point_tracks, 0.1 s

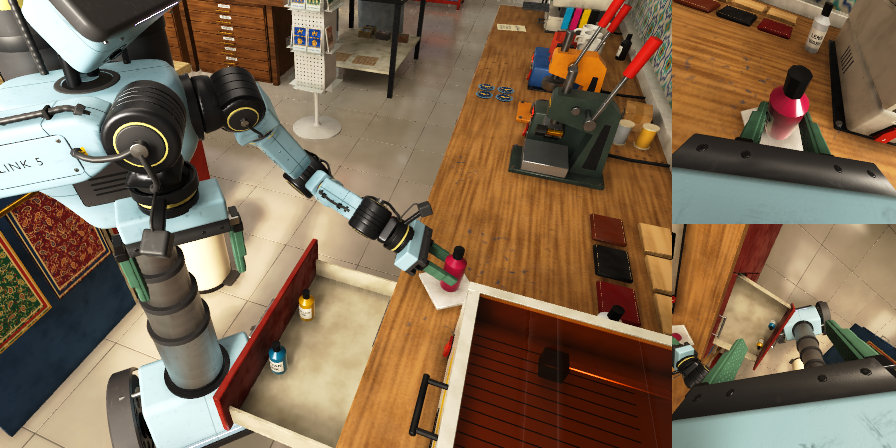R -182 65 548, -1 76 65, -91 26 -31, 110. L 244 99 914, 84 53 13, -28 62 -73, 43. Camera 1585, 1 -76 -65
0: (168.7, 199.1, 0.470)
1: (242.1, 259.3, 0.568)
2: (137.8, 289.7, 0.528)
10: (404.0, 239.9, 0.899)
11: (449.0, 280.4, 0.891)
12: (451.7, 259.5, 0.937)

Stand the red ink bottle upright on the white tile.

0: (168.8, 199.1, 0.470)
1: (242.2, 259.3, 0.568)
2: (137.9, 289.7, 0.528)
10: (404.0, 239.9, 0.899)
11: (449.2, 278.8, 0.894)
12: (451.5, 261.0, 0.934)
